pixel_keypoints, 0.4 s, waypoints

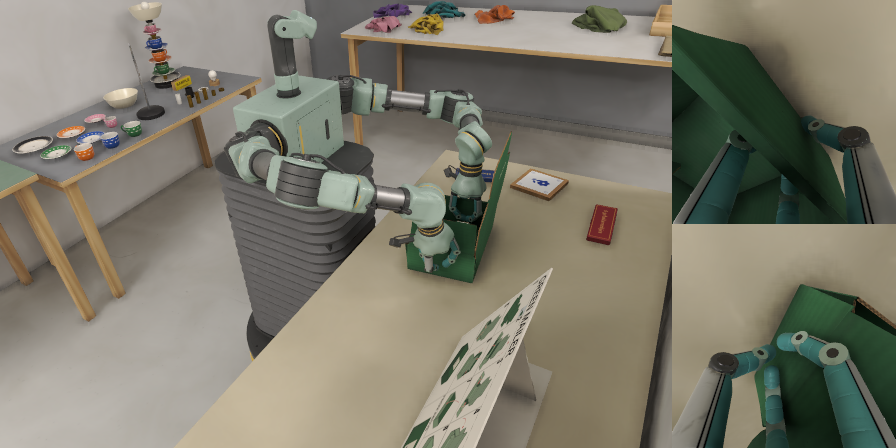R 255 89 1259, 26 55 79, 42 -80 42, 28, tips 0 -19 147, 22 -12 142, -20 -5 144. L 372 -12 1444, 4 85 52, 52 -46 72, 15, tips 0 30 149, 5 6 139, -5 7 139. Base. Camera 878, -8 -81 -58

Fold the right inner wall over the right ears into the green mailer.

R601510507602560505605547500t500528485i464502484m534495482 L631436501630486503625497499t500461480i478504484m521503484 B500500500
